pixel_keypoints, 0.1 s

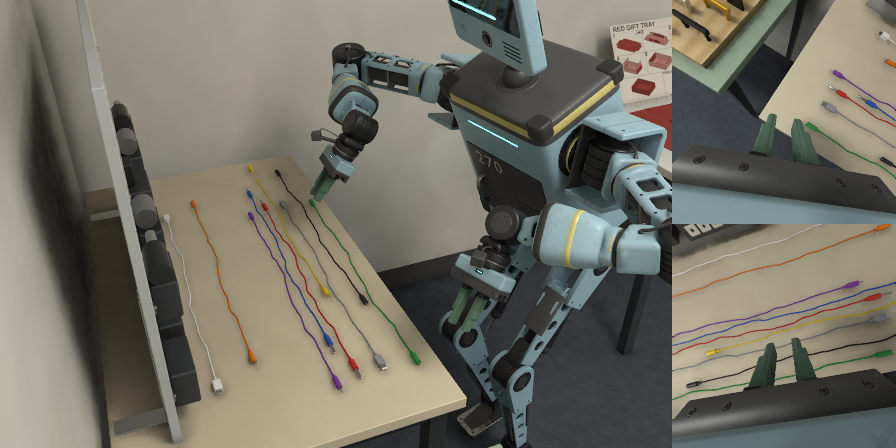R -50 -79 1735, -53 80 28, -30 -49 82, 22. L 243 191 1298, -42 90 13, -65 -39 66, 22. Base. Camera 1007, -3 -85 -53

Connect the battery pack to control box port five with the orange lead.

R504397500482459500478448500 L649562500613636500630652500 B525473491
